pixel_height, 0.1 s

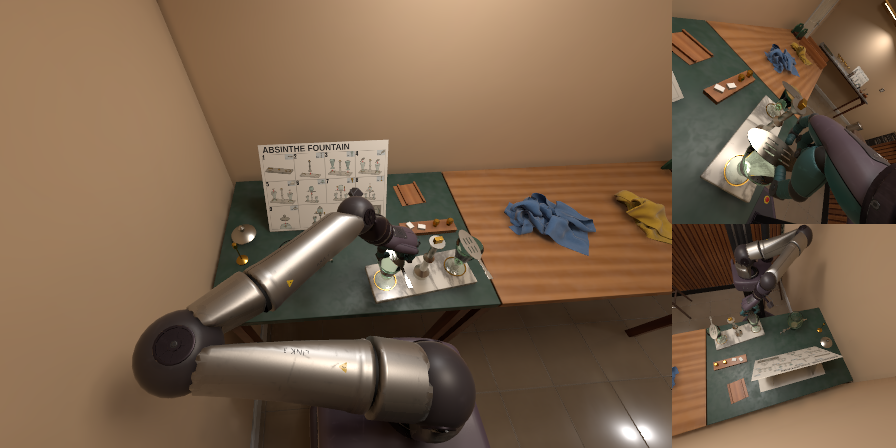R 159 615 366, 6 100 -6, 97 -5 23, 21, tips 17 21 107, 17 71 108, 7 44 65, -10 42 58, -22 42 52. Base. Camera 796, 0 79 61, 100 0 0

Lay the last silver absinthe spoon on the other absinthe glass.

R394260161500502500485t500502498i501496498m500499500r500500500l500500500 B500500500
